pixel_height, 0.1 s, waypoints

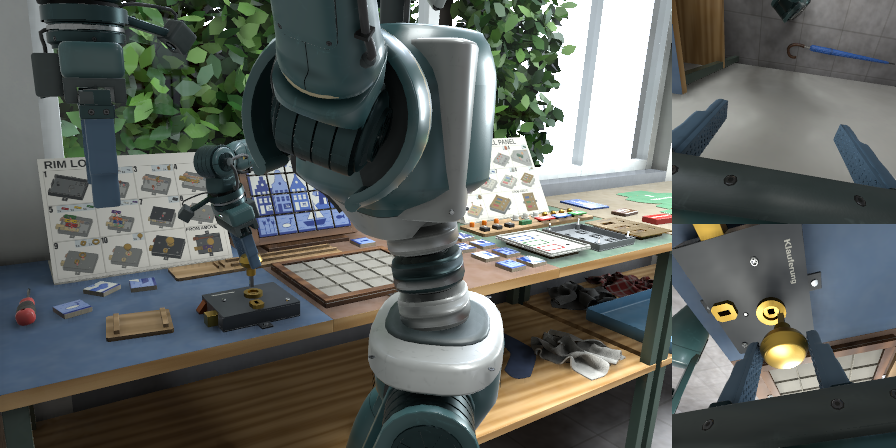R -168 344 1056, 26 95 17, -52 -1 85, 46. L -217 93 507, 1 100 0, 43 0 -90, 110. Base. Camera 452, 0 25 97, 100 -2 0

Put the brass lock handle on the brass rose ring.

R251262100499501501490 L101181358 B500500500
